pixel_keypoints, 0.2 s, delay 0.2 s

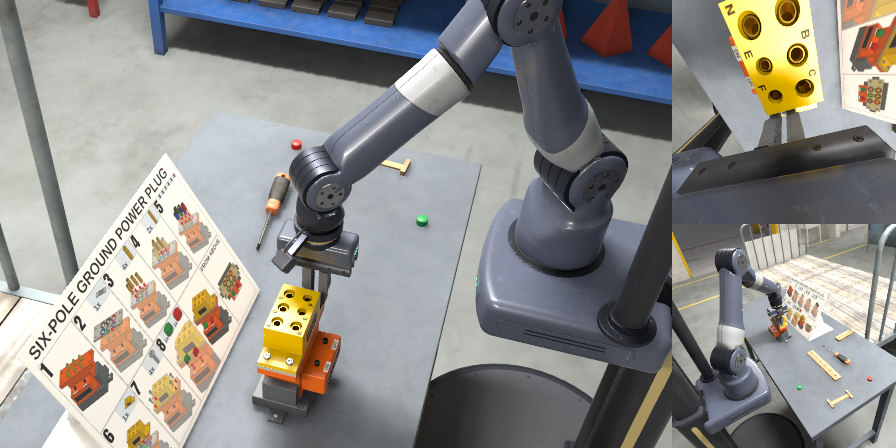R -30 105 1264, -4 74 67, -96 -21 17, 10. Base. Camera 1893, 4 -74 -68

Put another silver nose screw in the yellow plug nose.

R481517500494607499465597501 B500500500
